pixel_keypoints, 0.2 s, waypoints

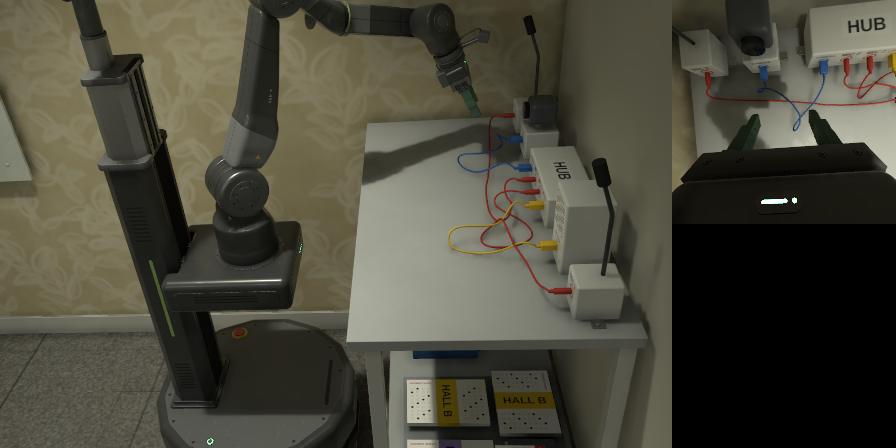R 326 -281 1602, 50 74 45, -8 56 -83, 70. Base. Camera 843, -9 -83 -55

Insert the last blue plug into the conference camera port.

R615256499634310499637333499 B500500500
